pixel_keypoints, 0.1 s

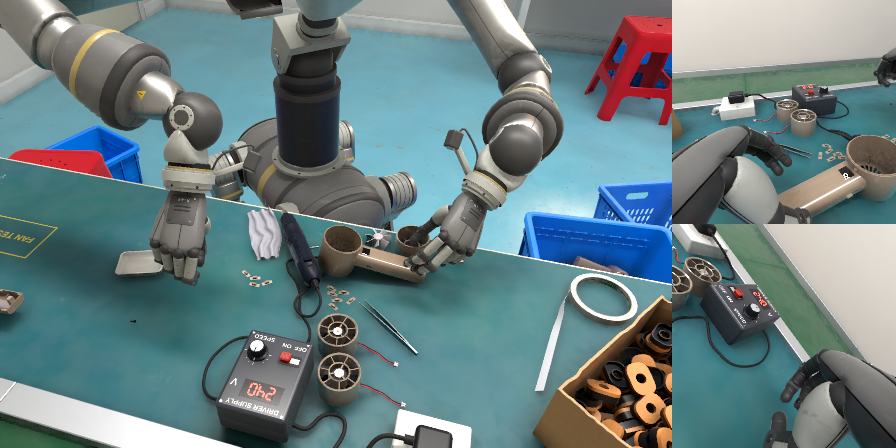R -189 67 671, -9 74 66, -5 66 -75, 5, tips 15 26 90, 15 50 92, 5 36 63, -8 34 56, -18 33 50. L 118 40 735, -62 51 60, 19 -64 74, 43, tips 13 -12 105, 20 -67 106, 5 -66 105, -8 -34 55, -17 -33 50. Camera 1316, 2 -76 -65

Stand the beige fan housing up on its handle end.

R305488497325581494321598499t500502500i499500500m500501500r499500500l500500499 L618459495567516500563555505t500500500i500501500m500501500r500500500l500500500
